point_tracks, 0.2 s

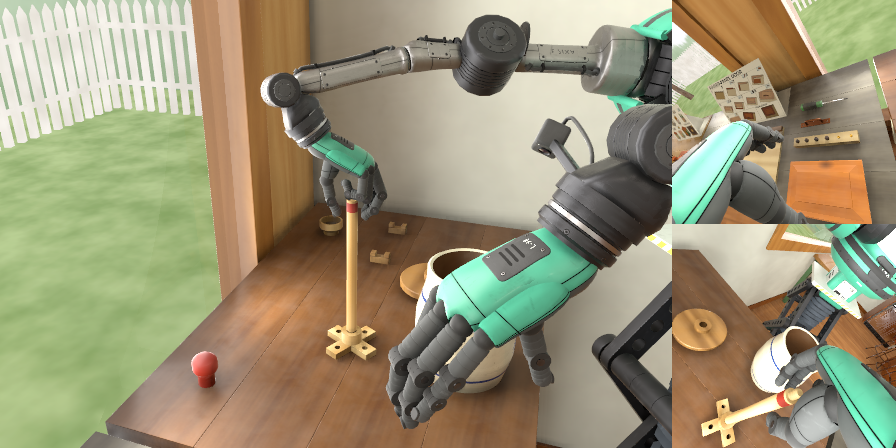R 25 -24 959, 1 90 43, 100 1 -4, 31, tips 15 24 124, 23 70 125, 6 70 125, -10 41 66, -22 39 60. L 109 125 469, 1 91 43, 98 -8 16, 96, tips 15 12 123, 21 -106 124, 4 -106 125, -13 -107 122, -28 -104 102. Base. Camera 652, -1 -91 -42
0: (350.7, 136.3, 0.908)
1: (334.5, 207.8, 0.960)
2: (366.1, 208.1, 0.958)
3: (0.015, 0.024, 0.124)
4: (0.023, 0.070, 0.125)
5: (0.006, 0.070, 0.125)
6: (-0.010, 0.041, 0.066)
7: (-0.022, 0.039, 0.060)
10: (487.8, 246.1, 0.418)
11: (540.5, 372.0, 0.478)
12: (401.5, 390.3, 0.460)
13: (0.015, 0.012, 0.123)
14: (0.021, -0.106, 0.124)
15: (0.004, -0.106, 0.125)
16: (-0.013, -0.107, 0.122)
17: (-0.028, -0.104, 0.102)
base: (0.000, 0.000, 0.000)

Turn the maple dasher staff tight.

0: (350.9, 136.4, 0.908)
1: (337.0, 207.9, 0.960)
2: (363.8, 208.2, 0.958)
3: (0.015, 0.029, 0.125)
4: (0.023, 0.064, 0.125)
5: (0.006, 0.064, 0.125)
6: (-0.010, 0.041, 0.065)
7: (-0.021, 0.039, 0.059)
10: (488.1, 245.9, 0.418)
11: (540.7, 371.9, 0.478)
12: (401.6, 390.1, 0.460)
